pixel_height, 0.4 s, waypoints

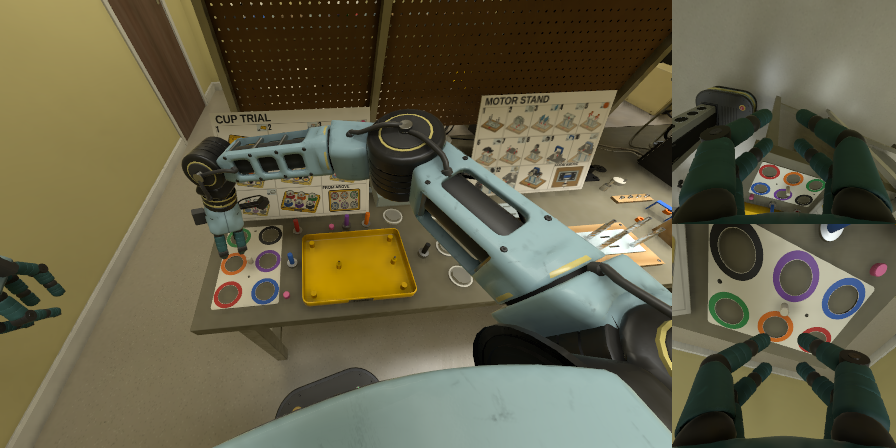R -245 458 294, -18 98 -10, 47 0 -88, 27, tips 19 -22 131, 19 22 131, -19 22 131, -19 -22 131. L -508 401 133, 0 100 0, -47 0 88, 24, tips 19 20 131, 19 -20 131, -19 -20 131, -19 20 131. Base. Head -18 52. Camera 562, 0 79 61, 100 0 0

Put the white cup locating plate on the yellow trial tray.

R241260029500499500501t500500500i500500500m500500500r500500500 L039305161m500500500r500500500
